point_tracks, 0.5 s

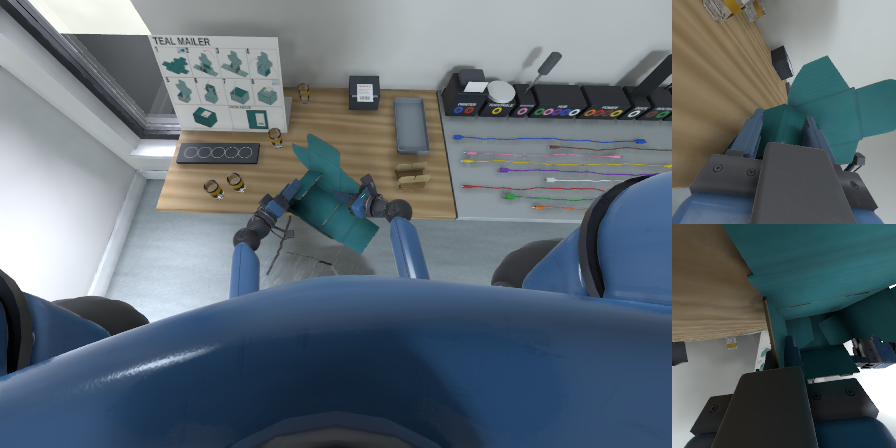R 12 -103 826, -72 -32 62, -59 75 -30, 7. L -139 -121 802, 52 -76 39, 50 -10 -86, 56. Base. Camera 1562, 0 -37 -93
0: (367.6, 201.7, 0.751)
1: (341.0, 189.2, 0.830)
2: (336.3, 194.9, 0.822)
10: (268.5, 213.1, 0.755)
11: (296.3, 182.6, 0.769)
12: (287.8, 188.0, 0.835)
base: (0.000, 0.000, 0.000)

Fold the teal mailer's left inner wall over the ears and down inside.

0: (366.1, 201.7, 0.754)
1: (338.9, 190.3, 0.831)
2: (335.4, 194.5, 0.825)
10: (275.1, 210.0, 0.753)
11: (306.0, 184.5, 0.786)
12: (291.1, 185.2, 0.836)
